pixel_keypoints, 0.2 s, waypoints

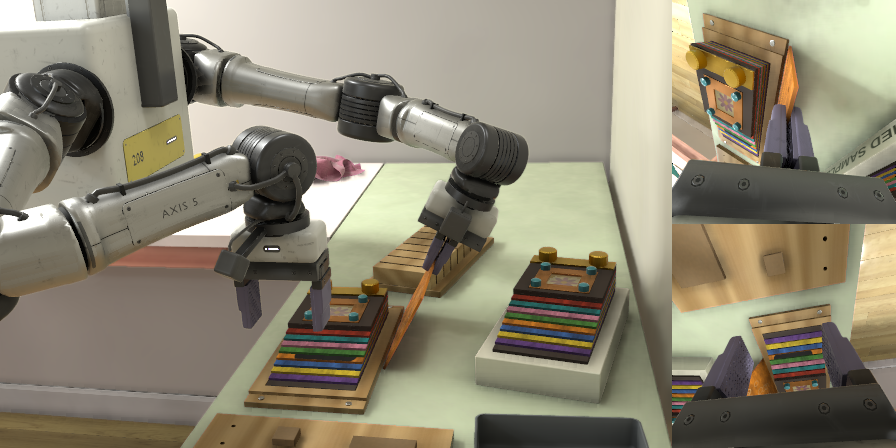R -56 100 950, 7 95 30, -97 -1 24, 70. L 139 52 1198, -39 84 38, 89 45 -7, 2. Base. Camera 524, -6 -95 -30

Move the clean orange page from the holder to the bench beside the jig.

R440479500 L635446500617569499577539501 B500500500
